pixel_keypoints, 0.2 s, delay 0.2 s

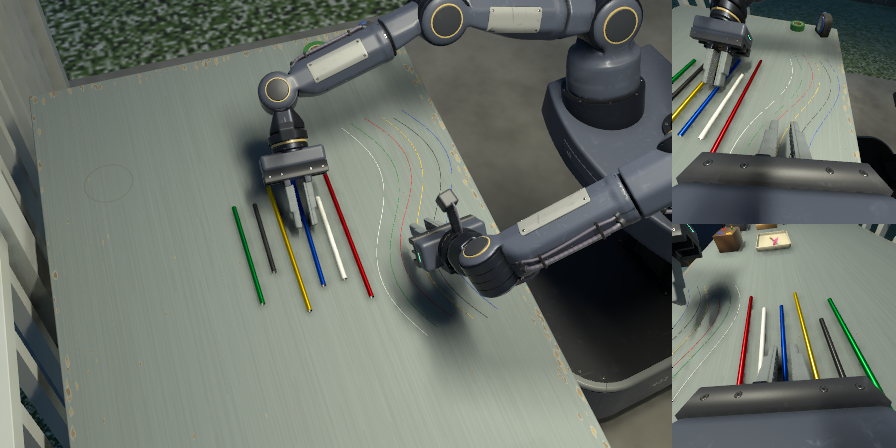R -53 -7 1466, 21 98 -4, -97 21 -14, 16. L 144 6 1403, -33 -24 91, 91 -34 24, 16. Camera 1196, -2 -60 -80

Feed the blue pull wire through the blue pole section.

R454397506
